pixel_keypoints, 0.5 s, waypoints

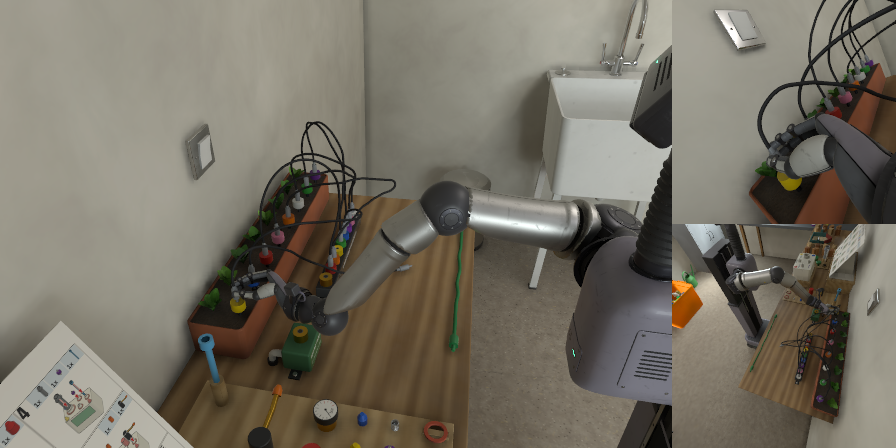R -195 130 1014, -99 16 3, -8 -62 78, 6, tips 13 28 105, 21 46 106, 4 47 106, -8 35 47. Base. Camera 808, -5 -83 -56

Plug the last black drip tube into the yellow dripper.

R461587504402608506402597502t502523491i497489495m500488494r500500500 B500500500
